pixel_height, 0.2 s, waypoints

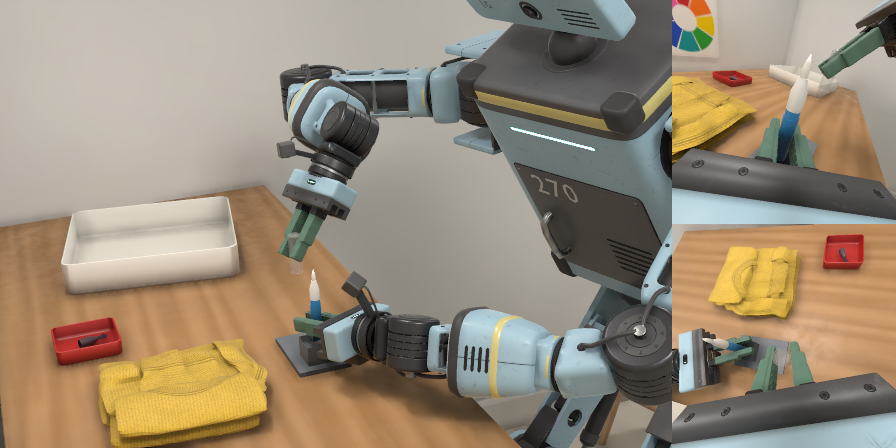R -103 599 1560, -47 79 -39, -64 1 77, 18. L -84 678 1467, -71 13 69, 70 0 71, 14. Base. Camera 739, -2 34 94, 100 6 0

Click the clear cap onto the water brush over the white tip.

R306235173500491500482 L307321061500500500486 B500500500
